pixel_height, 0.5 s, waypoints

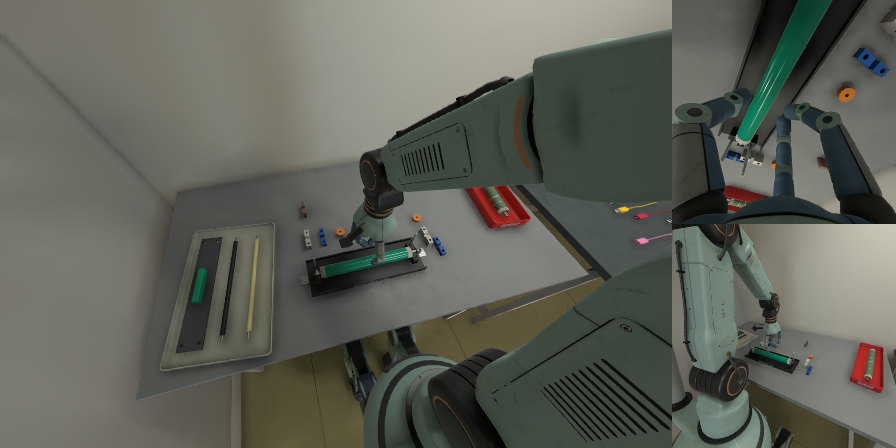R 83 505 279, -1 100 0, -23 0 97, 28, tips 0 -49 147, 8 4 146, -8 4 146. Base. Head -14 56. Camera 591, 0 83 56, 100 0 0

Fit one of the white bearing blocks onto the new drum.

R405216132500500500499t500500500i500500500m500500500 B500500500
